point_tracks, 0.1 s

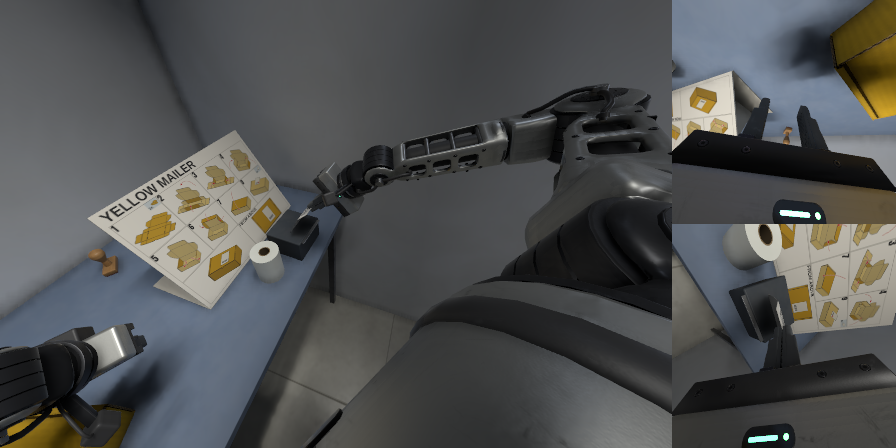R -56 -47 569, -67 30 68, -64 -70 -32, 0. L -362 216 378, -29 33 90, -81 41 -42, 40. Base. Head -39 45. Camera 542, 0 -71 -70
0: (345.8, 184.9, 0.487)
1: (315.4, 207.4, 0.572)
2: (310.1, 201.7, 0.565)
10: (64.3, 368.9, 0.271)
11: (98.5, 362.8, 0.366)
12: (141.2, 339.8, 0.391)
base: (0.000, 0.000, 0.000)
head: (-0.672, 0.779)

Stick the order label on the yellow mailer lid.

0: (346.5, 181.7, 0.480)
1: (315.5, 204.9, 0.565)
2: (310.2, 199.1, 0.558)
10: (64.4, 368.9, 0.271)
11: (98.6, 362.8, 0.366)
12: (141.2, 339.8, 0.391)
